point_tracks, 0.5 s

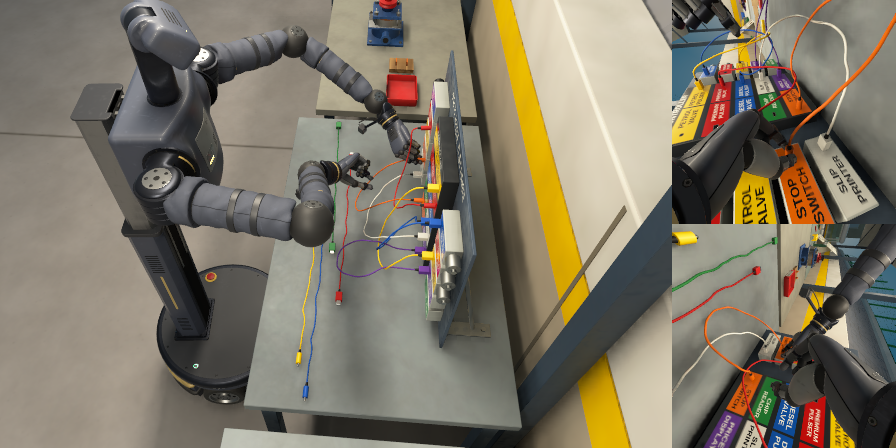R 96 -123 1476, 82 41 40, 8 -78 62, 10, tips 15 29 124, 15 65 125, 7 43 74, -10 40 66, -21 39 60. L 259 -204 1590, 81 44 39, 13 -78 62, 2, tips 18 -34 125, 16 -56 125, 7 -45 63, -10 -42 57, -22 -42 52. Base. Camera 1260, 0 -62 -78
0: (334.0, 161.9, 1.428)
1: (367.7, 184.5, 1.467)
2: (368.1, 177.0, 1.486)
3: (0.015, 0.029, 0.124)
4: (0.015, 0.065, 0.125)
5: (0.007, 0.043, 0.074)
6: (-0.010, 0.040, 0.066)
7: (-0.021, 0.039, 0.060)
10: (388.3, 138.5, 1.544)
11: (417.8, 155.5, 1.597)
12: (417.6, 160.3, 1.583)
13: (0.018, -0.034, 0.125)
14: (0.016, -0.056, 0.125)
15: (0.007, -0.045, 0.063)
16: (-0.010, -0.042, 0.057)
17: (-0.022, -0.042, 0.052)
base: (0.000, 0.000, 0.000)

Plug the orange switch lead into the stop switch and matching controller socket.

0: (334.2, 162.0, 1.428)
1: (367.8, 184.5, 1.467)
2: (368.2, 177.1, 1.485)
4: (0.015, 0.064, 0.125)
5: (0.006, 0.044, 0.074)
10: (375.6, 136.2, 1.548)
11: (405.6, 152.0, 1.604)
12: (405.2, 158.9, 1.585)
13: (0.014, -0.029, 0.124)
14: (0.015, -0.066, 0.125)
15: (0.006, -0.044, 0.074)
16: (-0.010, -0.040, 0.065)
17: (-0.021, -0.039, 0.059)
base: (0.000, 0.000, 0.001)
